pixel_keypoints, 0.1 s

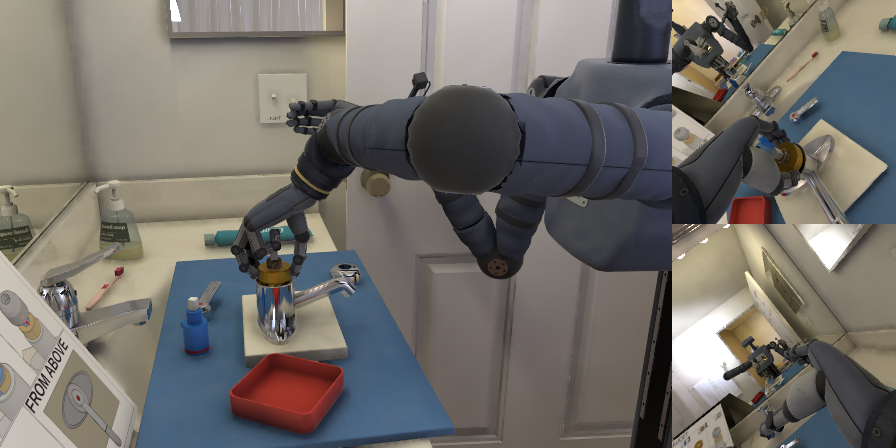R -30 -181 1095, -60 30 -74, -77 -46 44, 96, tips 15 -12 123, 21 106 124, 4 106 125, -13 107 122, -28 104 102. L -87 64 903, 2 95 31, 99 1 -10, 42, tips 18 -21 125, 24 -78 126, 6 -79 125, -10 -42 57, -21 -40 52. Base. Camera 453, -1 -95 -31

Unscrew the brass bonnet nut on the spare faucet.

R521330499507366499458328499 L434446497454562508423569482t498486497i498510499m500507499r499499499l500500500 B500500500
